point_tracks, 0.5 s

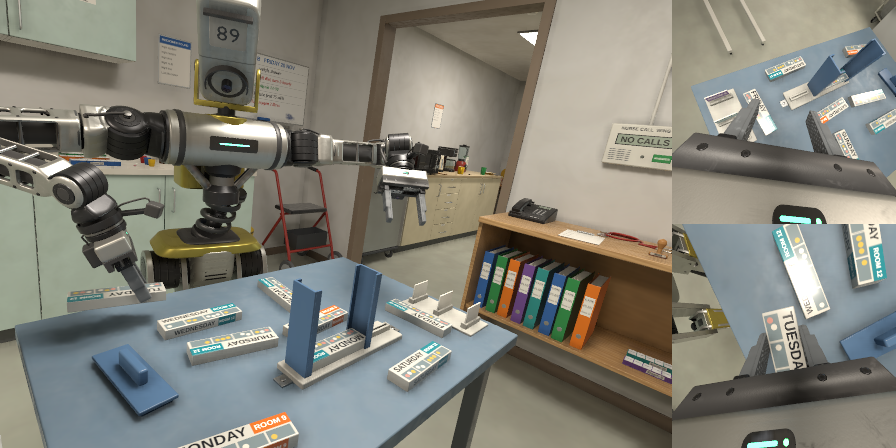R -357 119 685, 24 86 44, 53 27 -81, 41. L 156 -14 831, 0 87 -49, -98 -9 -16, 66. Base. Camera 1232, 13 -96 -24
0: (107.0, 232.0, 0.632)
1: (138.7, 281.2, 0.710)
2: (142.3, 294.7, 0.660)
10: (400.3, 173.4, 0.891)
11: (386.3, 214.9, 0.825)
12: (423.1, 218.5, 0.838)
base: (0.000, 0.000, 0.000)

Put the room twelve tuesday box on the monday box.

0: (170.9, 211.4, 0.615)
1: (195.6, 264.3, 0.691)
2: (204.5, 275.0, 0.650)
10: (400.4, 173.5, 0.890)
11: (386.4, 214.9, 0.824)
12: (423.2, 218.6, 0.838)
